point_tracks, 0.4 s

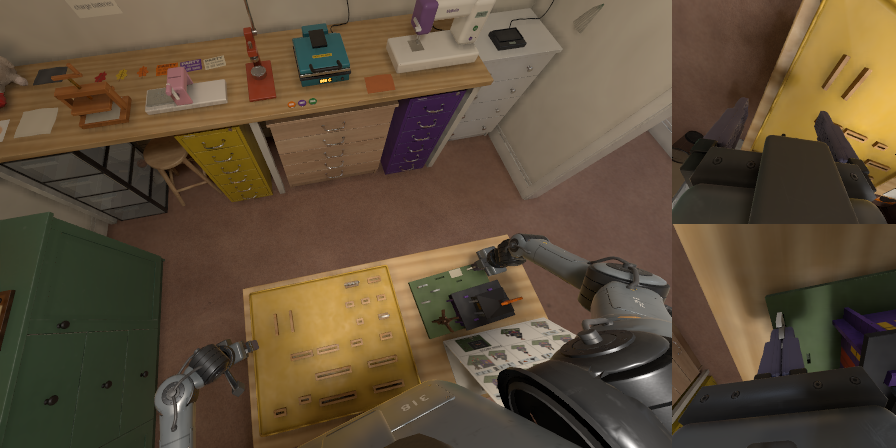R 565 171 995, -1 36 93, 27 90 -35, 6. L -308 415 796, 0 36 93, 89 -42 16, 93. Base. Head -23 69. Camera 1050, 0 -36 -93
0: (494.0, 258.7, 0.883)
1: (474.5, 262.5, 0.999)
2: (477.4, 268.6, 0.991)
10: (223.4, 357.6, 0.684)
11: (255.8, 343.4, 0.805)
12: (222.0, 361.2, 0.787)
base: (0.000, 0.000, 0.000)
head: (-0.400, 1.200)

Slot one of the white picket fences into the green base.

0: (493.6, 258.9, 0.886)
1: (474.7, 263.4, 1.001)
2: (477.0, 268.1, 0.994)
10: (223.5, 357.6, 0.684)
11: (255.9, 343.4, 0.805)
12: (222.1, 361.2, 0.787)
